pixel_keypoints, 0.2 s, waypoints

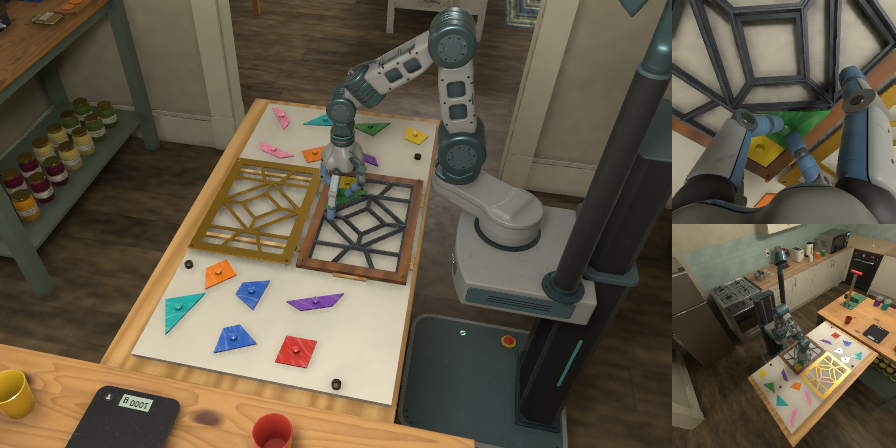R 17 -88 1512, 1 72 69, -95 -21 23, 11, tips 0 -14 157, 97 0 156, 0 16 157, -103 0 154. Base. Camera 1894, 0 -72 -70

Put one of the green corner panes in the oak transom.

R506398503509453504502451502t500507497i501500500m500491495r501500501 B500500500
